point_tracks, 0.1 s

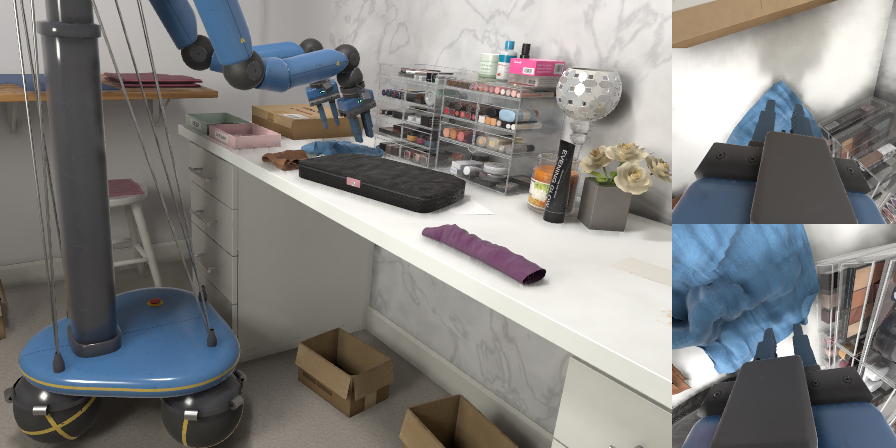R 79 -252 1704, 24 84 48, 82 -44 37, 27. L -15 -313 1851, 26 85 46, 96 -29 -1, 26. Base. Camera 1126, 6 -94 -32
0: (353.4, 94.4, 1.647)
1: (356.3, 137.5, 1.696)
2: (369.4, 131.2, 1.713)
10: (319.6, 84.5, 1.795)
11: (337.3, 119.4, 1.851)
12: (323.2, 123.7, 1.851)
base: (0.000, 0.000, 0.000)

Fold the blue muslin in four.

0: (352.7, 92.0, 1.639)
1: (354.4, 135.7, 1.686)
2: (367.7, 129.9, 1.703)
10: (318.2, 80.6, 1.792)
11: (335.0, 116.7, 1.843)
12: (320.7, 119.9, 1.849)
